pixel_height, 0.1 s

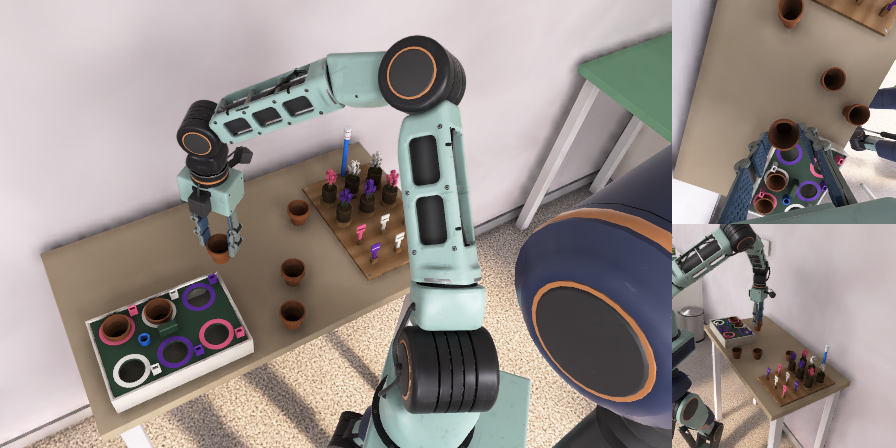R -160 876 671, 0 100 1, 93 0 -37, 49. Base. Camera 1018, 6 77 64, 100 -7 0

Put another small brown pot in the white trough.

R205253144499515500495
